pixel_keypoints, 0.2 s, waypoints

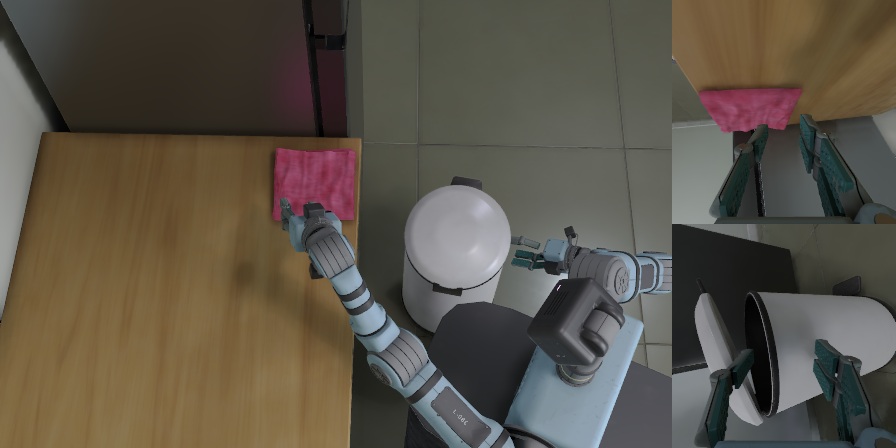R 454 64 2410, -80 -13 59, 43 56 71, 75. L -68 -25 1762, -27 -33 91, -96 11 -24, 40. Camera 2555, -4 -45 -89

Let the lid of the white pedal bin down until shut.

R720548502671522501683554503 L478510500
